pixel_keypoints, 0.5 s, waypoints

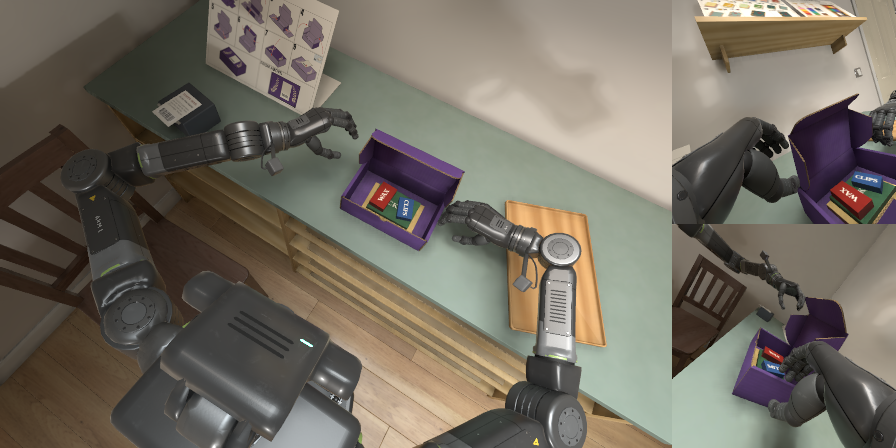R 279 14 787, -48 10 87, -64 -72 -27, 39, tips 15 17 124, 21 75 125, 4 68 125, -12 76 122, -27 78 110. L 19 -183 737, 68 24 69, -61 71 36, 43, tips 15 -18 124, 21 -76 125, 4 -76 125, -13 -76 122, -27 -78 109. Base. Camera 1602, 5 -40 -91

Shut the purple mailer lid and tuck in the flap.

R680488445636529433622491449t500500500i500500500m500508500r500500500l500500500 L475320575499391539519358557t500500500i500501500r500501500l500500500 B500500500
